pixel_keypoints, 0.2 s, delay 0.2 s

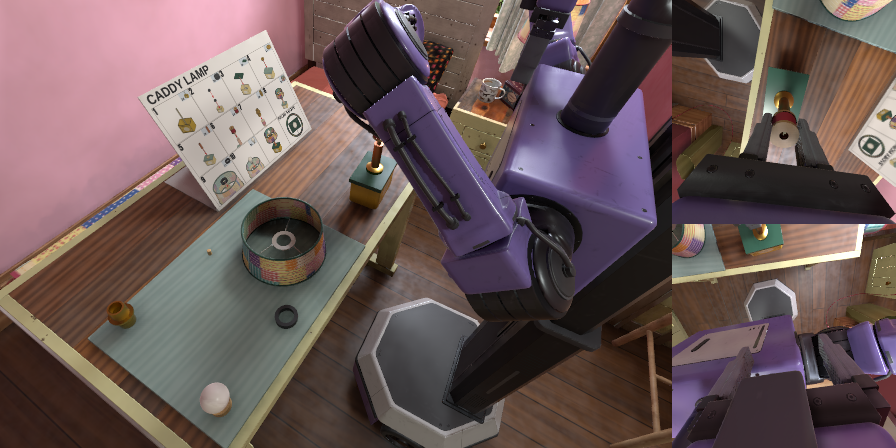R 328 -279 604, -5 64 77, 46 -67 59, 94. L 105 -218 803, -6 64 77, -90 -36 24, 34. Base. Camera 1436, 5 -64 -77

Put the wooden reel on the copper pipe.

R727141500 L553290513535359509552367513 B500500500
